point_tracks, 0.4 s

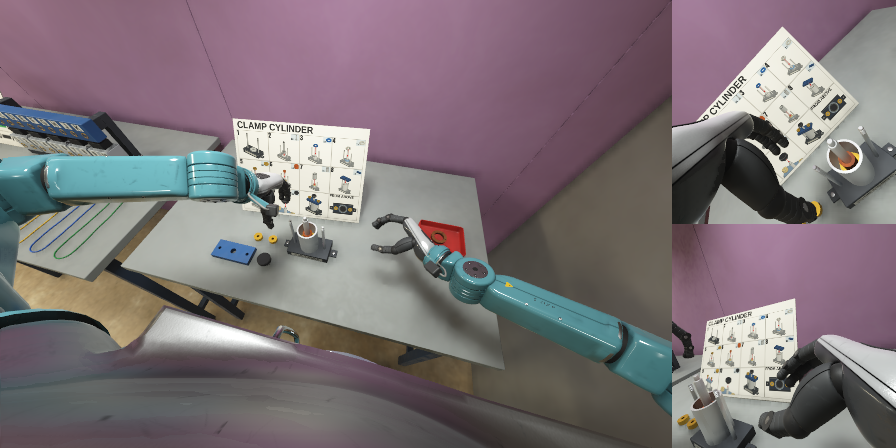R 105 30 570, -83 11 54, 15 -90 41, 46, tips 15 17 125, 21 77 125, 4 77 125. L -145 -36 555, 0 58 81, -24 79 -56, 74, tips 15 -2 125, 24 -91 125, 6 -91 125. Base. Head 14 54. Camera 634, 0 -58 -81
0: (425.9, 230.6, 0.505)
1: (375.2, 246.9, 0.556)
2: (377.1, 223.1, 0.583)
3: (0.015, 0.017, 0.125)
4: (0.021, 0.077, 0.125)
5: (0.004, 0.077, 0.125)
10: (263.9, 171.5, 0.457)
11: (268.9, 223.7, 0.529)
12: (283.7, 195.0, 0.581)
13: (0.015, -0.002, 0.125)
14: (0.024, -0.091, 0.125)
15: (0.006, -0.091, 0.125)
base: (0.000, 0.000, 0.000)
head: (0.249, 0.948)

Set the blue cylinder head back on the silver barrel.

0: (425.9, 230.7, 0.505)
1: (375.2, 247.1, 0.556)
2: (377.1, 223.0, 0.583)
3: (0.015, 0.016, 0.125)
10: (215.1, 174.1, 0.455)
11: (226.5, 226.3, 0.526)
12: (245.4, 197.2, 0.580)
13: (0.015, -0.002, 0.124)
